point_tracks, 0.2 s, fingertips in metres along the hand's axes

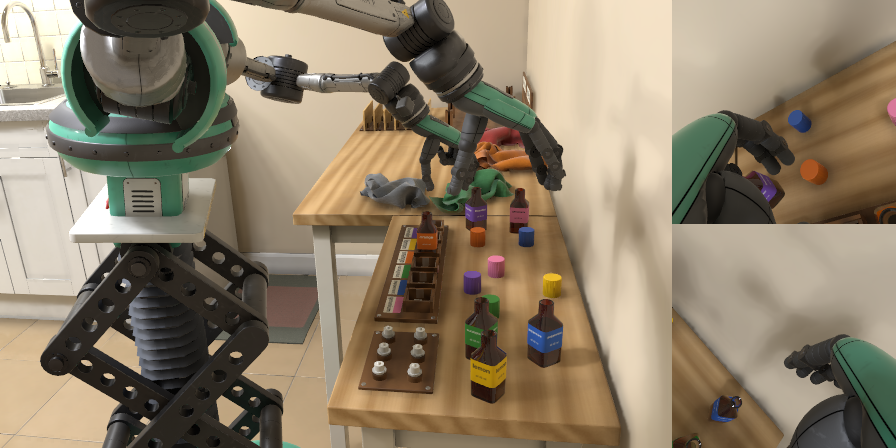R 207 -53 830, 7 93 35, 99 -10 7, 96, tips 15 -12 123, 21 106 124, 4 106 125, -13 107 122, -28 104 102. L 213 -78 1263, 6 93 35, -100 6 2, 49, tips 15 -15 124, 24 -79 125, 6 -79 125, -10 -40 66, -21 -39 60. Camera 524, -7 -93 -35
0: (501.8, 84.7, 0.787)
1: (454.6, 185.0, 0.826)
2: (544.5, 176.4, 0.834)
3 thumb: (0.015, -0.012, 0.123)
4 index: (0.021, 0.106, 0.124)
5 middle: (0.004, 0.106, 0.125)
6 ring: (-0.013, 0.107, 0.122)
7 little: (-0.028, 0.104, 0.102)
10: (446.2, 120.3, 1.220)
11: (428.2, 183.3, 1.263)
12: (464.4, 181.2, 1.262)
13 thumb: (0.015, -0.015, 0.124)
14 index: (0.024, -0.079, 0.125)
15 middle: (0.006, -0.079, 0.125)
16 ring: (-0.010, -0.040, 0.066)
17 little: (-0.021, -0.039, 0.060)

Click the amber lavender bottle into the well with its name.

0: (501.9, 84.9, 0.787)
1: (454.6, 185.1, 0.826)
2: (544.5, 176.6, 0.834)
10: (462.5, 113.8, 1.266)
11: (445.3, 175.6, 1.303)
12: (478.8, 171.9, 1.313)
13 thumb: (0.015, -0.014, 0.124)
16 ring: (-0.010, -0.041, 0.065)
